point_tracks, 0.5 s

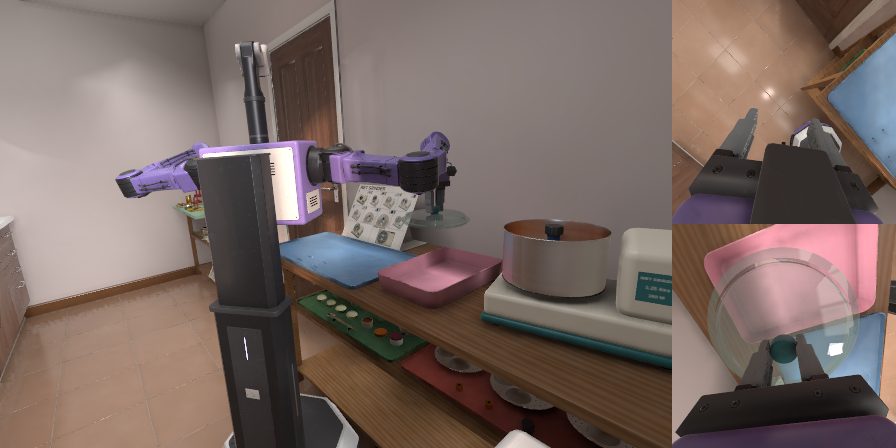R 338 -53 1156, 6 97 22, -87 16 -47, 35. L -559 -142 1599, 17 84 52, 95 0 -30, 72. Base. Camera 463, -7 -97 -22
0: (433.8, 172.2, 1.129)
1: (439.4, 206.3, 1.169)
2: (427.7, 208.5, 1.143)
10: (208.0, 169.7, 1.536)
11: (225.5, 192.7, 1.585)
12: (209.0, 193.3, 1.613)
base: (0.000, 0.000, 0.000)

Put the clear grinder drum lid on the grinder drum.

0: (480.5, 150.7, 0.992)
1: (484.6, 190.4, 1.028)
2: (474.7, 192.2, 1.007)
10: (208.0, 169.7, 1.536)
11: (225.5, 192.7, 1.585)
12: (209.0, 193.2, 1.613)
